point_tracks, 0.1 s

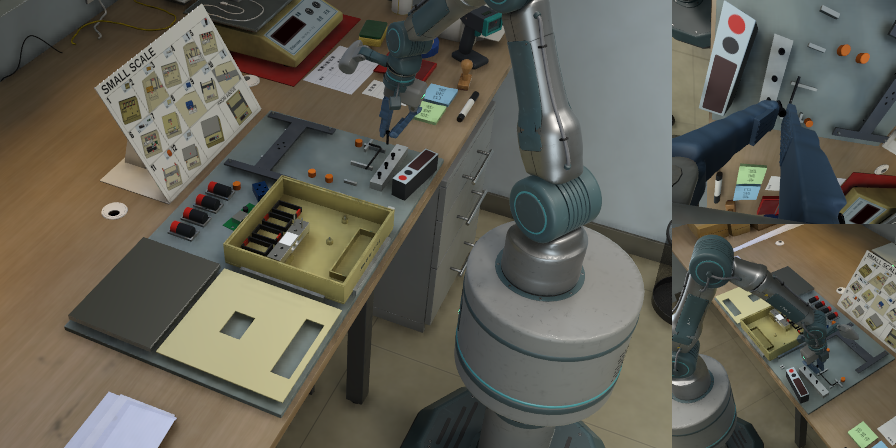R 116 -212 1976, -14 70 70, -89 -40 21, 9. Base. Camera 1259, 1 -75 -66
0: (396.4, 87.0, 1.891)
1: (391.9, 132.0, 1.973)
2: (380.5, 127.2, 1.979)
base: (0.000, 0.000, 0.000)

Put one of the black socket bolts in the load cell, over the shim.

0: (383.3, 96.4, 1.856)
1: (378.6, 141.7, 1.938)
2: (368.2, 137.4, 1.943)
